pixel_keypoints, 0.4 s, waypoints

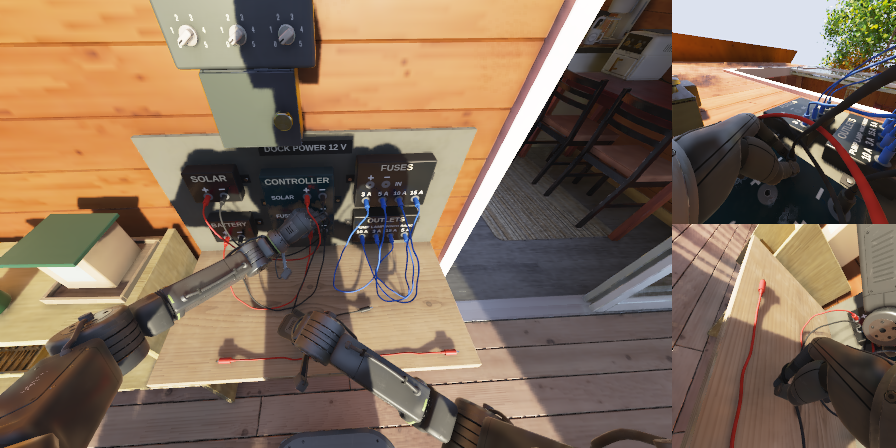R -90 279 602, 16 58 80, -87 -30 39, 0, tips 9 34 104, 14 40 104, 6 38 53, -9 36 47, -19 35 43. L -38 -14 666, 61 -31 73, -50 56 66, 1, tips 15 -29 105, 13 -48 106, 6 -38 52, -9 -36 47, -18 -35 42. Base. Camera 654, 0 -70 -71

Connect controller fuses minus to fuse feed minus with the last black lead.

R445649515470673504454661521t503477501i498528501m500498508r501497507l501498505 L452513501484492497486489505t501476490i505527487m500500500r500501500l501501501 B500500500
